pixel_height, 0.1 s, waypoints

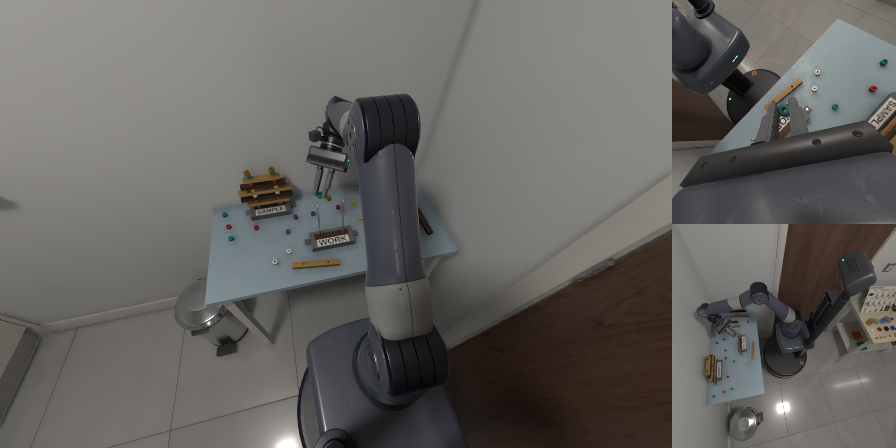R -45 499 494, -26 70 -66, -94 -1 35, 16. Base. Head -14 53. Camera 719, 0 79 61, 100 0 0

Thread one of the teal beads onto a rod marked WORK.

R316196218500494500484 B500500500 E503500
